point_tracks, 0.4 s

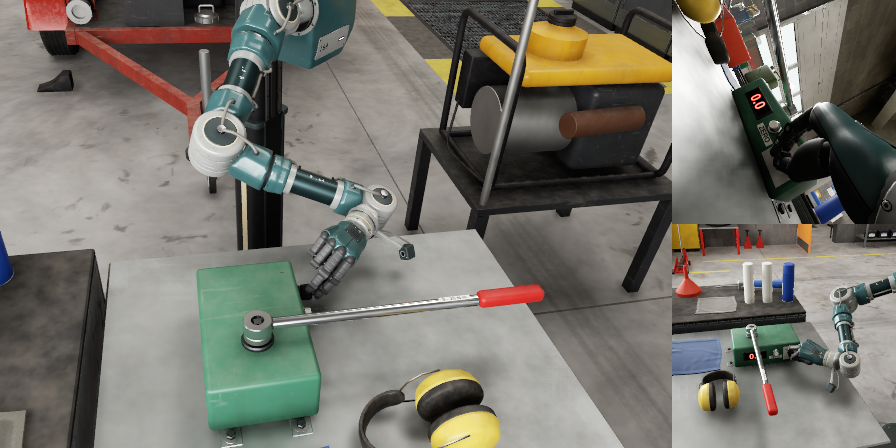R -36 113 1057, -66 74 -12, 6 -11 -99, 2, tips 13 37 125, 24 44 122, 7 63 125, -10 43 56, -22 42 51. Camera 1660, 7 -81 -59
0: (359.8, 236.5, 1.071)
1: (314.1, 288.6, 1.067)
2: (314.4, 288.6, 1.046)
3: (0.013, 0.037, 0.125)
4: (0.024, 0.044, 0.122)
5: (0.007, 0.063, 0.125)
6: (-0.010, 0.043, 0.056)
7: (-0.022, 0.042, 0.051)

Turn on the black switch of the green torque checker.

0: (374.0, 212.7, 1.066)
1: (329.3, 265.4, 1.087)
2: (331.1, 267.2, 1.033)
3: (0.015, 0.020, 0.124)
4: (0.026, 0.069, 0.125)
5: (0.007, 0.080, 0.125)
6: (-0.010, 0.041, 0.062)
7: (-0.021, 0.040, 0.056)
